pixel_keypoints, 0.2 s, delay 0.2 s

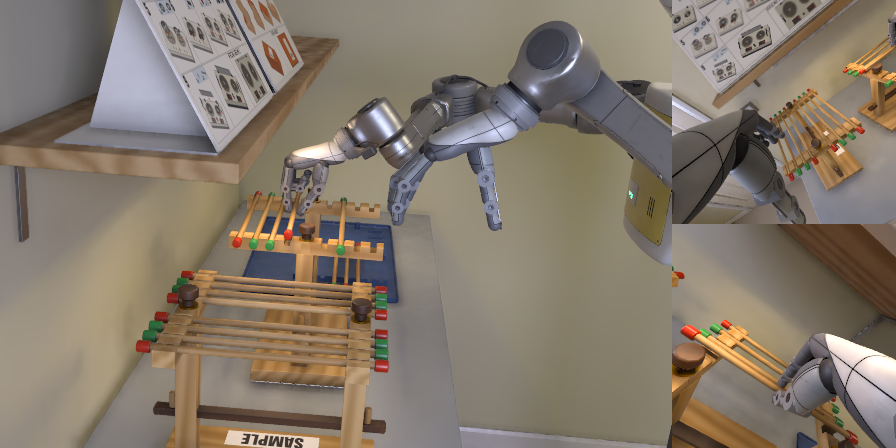R -80 -34 1539, -28 91 31, -96 -28 -4, 0, tips 17 38 134, 17 60 136, 7 48 72, -11 46 63. L 142 -11 1011, -6 95 31, 100 8 -4, 104, tips 9 10 133, 25 -112 135, 6 -113 135, -11 -113 131. Base. Camera 755, 6 -95 -31

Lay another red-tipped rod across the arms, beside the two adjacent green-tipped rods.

R474394503462481504452478504t500506498i501493498m500500500r500500500 L619348500657491500561480500 B500500500
